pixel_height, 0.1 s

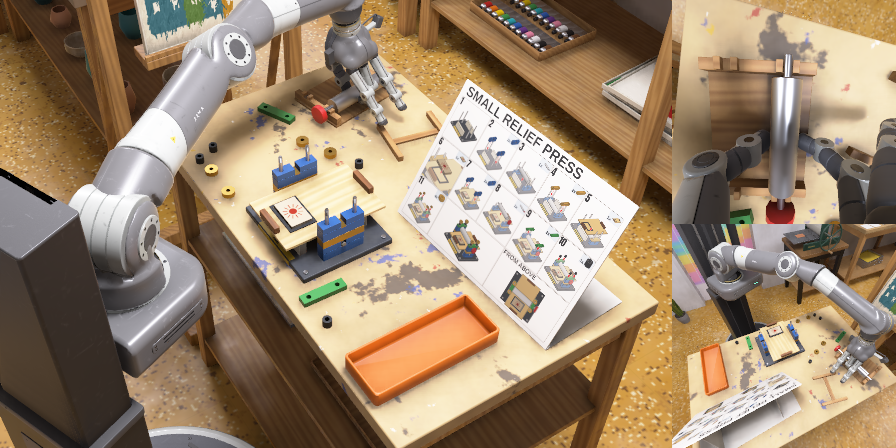R 37 1267 1681, 10 99 9, 68 0 -73, 29, tips 0 -27 176, 30 117 163, 0 25 177, -30 119 162. Base. Camera 1305, 0 71 71, 100 0 0

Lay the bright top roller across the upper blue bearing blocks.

R353085053500500500485t500527489i500494504m500461482r500492506 B500500500
